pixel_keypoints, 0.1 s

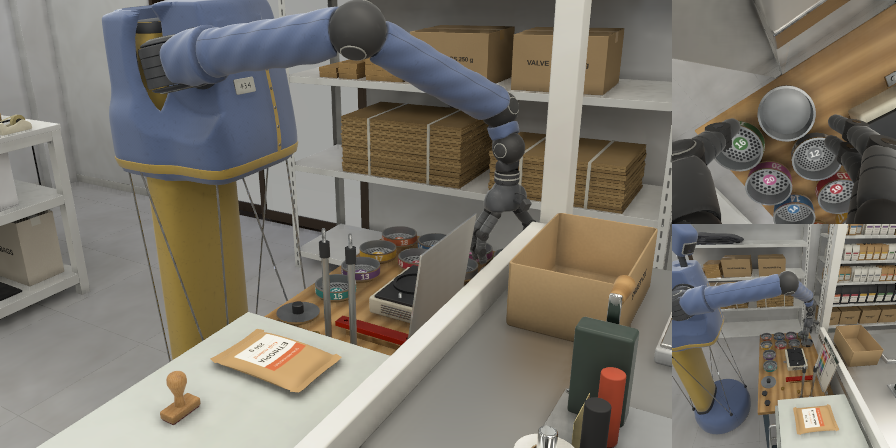R 422 64 1742, 3 93 35, -93 16 -34, 115, tips 0 -70 177, 15 68 178, -15 68 178. Base. Camera 1556, -4 -93 -36

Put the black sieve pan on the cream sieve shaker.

R667472501688532501641546500t500500500i500500500m500500500 B500500500
